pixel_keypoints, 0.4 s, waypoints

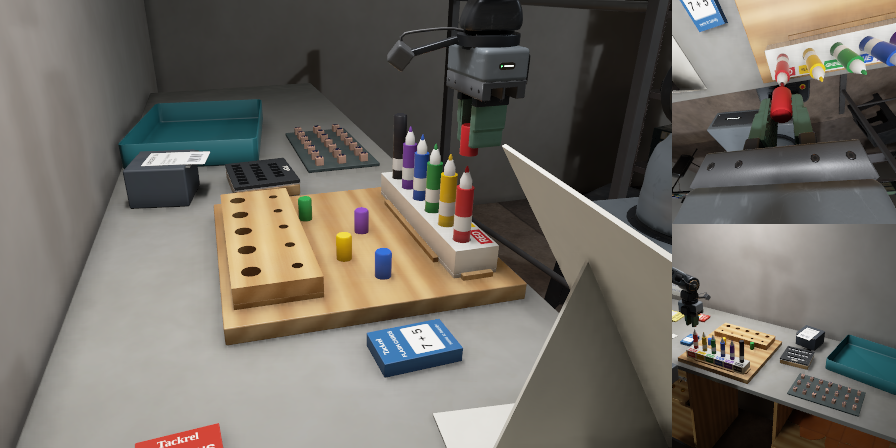R 174 -110 663, 2 91 42, -23 -40 89, 21. Base. Camera 386, -2 -91 -42

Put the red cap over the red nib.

R648248519643400532636394504 B500500500
